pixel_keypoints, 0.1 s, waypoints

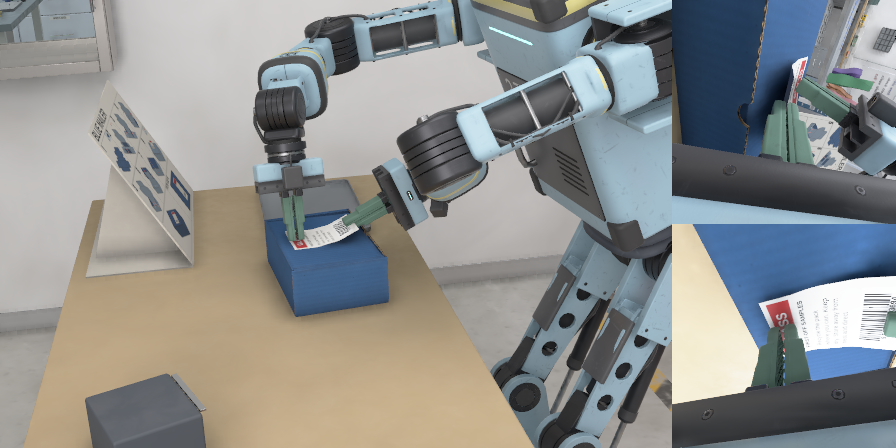R -68 15 1605, 11 99 11, 97 -14 21, 4. L 26 -3 1625, -87 49 -6, -43 -80 -42, 0. Base. Camera 1487, -5 -93 -36

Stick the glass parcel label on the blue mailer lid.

R450415502451522502468518503 L575443500510483498519507501 B500500500
